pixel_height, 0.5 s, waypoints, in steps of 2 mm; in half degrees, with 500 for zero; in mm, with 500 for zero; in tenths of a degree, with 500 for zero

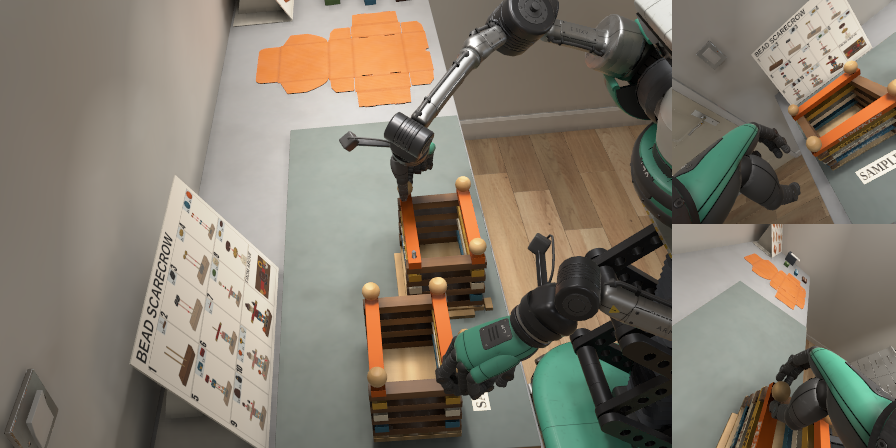R 47 875 1058, -1 100 0, 11 0 99, 28, tips 16 25 124, 24 67 125, 7 67 126, -10 42 56, -22 42 51. L 117 837 584, 0 100 1, 100 0 2, 44, tips 15 -17 125, 24 -76 125, 6 -77 125, -10 -40 66, -22 -39 59. Base. Camera 1886, -6 67 74, 100 10 0

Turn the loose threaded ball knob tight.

R404185506500366500509t499496500i500504500m500505499r500499508l500498505 L478380525t500501500i500500500m500500500r500500500l500500500 B500500500
